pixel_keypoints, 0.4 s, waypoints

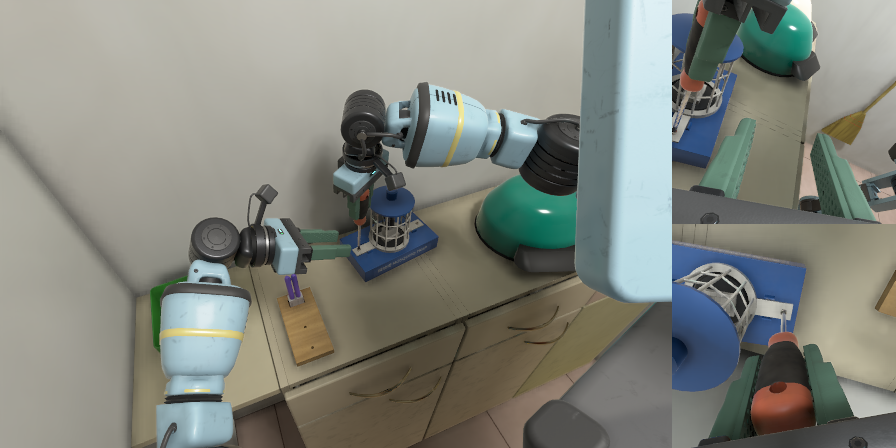R 49 -34 734, 2 64 77, -62 61 -49, 31. L 2 34 635, 90 0 44, 40 43 -81, 44. Base. Camera 690, -6 -71 -71

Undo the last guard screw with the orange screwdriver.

R537399458538467450530474475 L434530500508541499493515500 B500500500
